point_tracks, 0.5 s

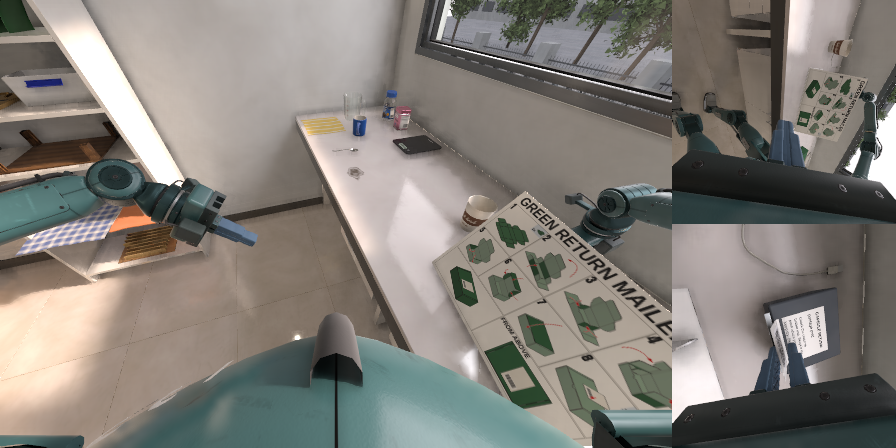R 625 82 596, 26 61 75, 92 -40 0, 13. L -170 29 441, 76 43 48, 64 -55 -53, 0. Base. Head 0 46. Camera 1422, 0 -70 -72
0: (598.0, 227.0, 0.506)
1: (564.5, 256.2, 0.596)
2: (575.7, 251.4, 0.596)
10: (182.2, 209.5, 0.384)
11: (250.8, 235.0, 0.436)
12: (246.3, 240.3, 0.447)
base: (0.000, 0.000, 0.000)
head: (0.001, 0.800)

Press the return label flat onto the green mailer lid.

0: (597.7, 227.0, 0.506)
1: (566.4, 255.3, 0.596)
2: (573.3, 252.3, 0.596)
10: (182.2, 209.6, 0.384)
11: (250.8, 235.0, 0.436)
12: (246.3, 240.3, 0.447)
